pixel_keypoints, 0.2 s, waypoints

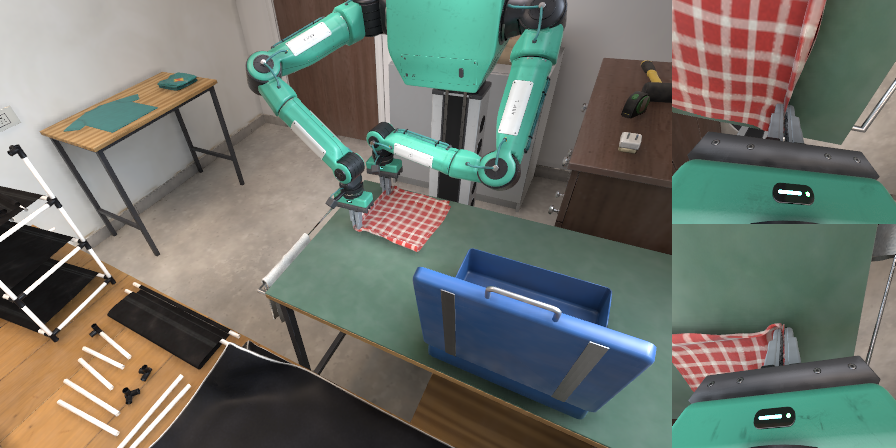R 67 0 1285, 15 77 62, -85 -22 48, 4. L 174 -116 1401, 16 76 63, -85 -21 48, 4. Base. Camera 1610, -11 -75 -65

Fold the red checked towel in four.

R516449492522496495519494491 L547401493546444496554446493 B500500500
